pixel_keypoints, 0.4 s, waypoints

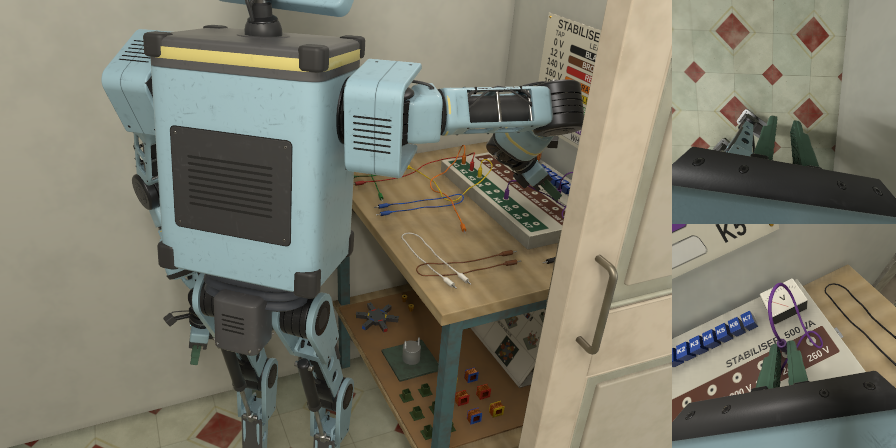R 558 -79 1613, 71 57 40, 7 51 -86, 11. L -390 367 1743, -23 87 44, -14 -48 87, 20. Base. Camera 1682, -2 -86 -52

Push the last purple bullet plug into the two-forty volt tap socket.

R688413503715453500717459506 L365645500
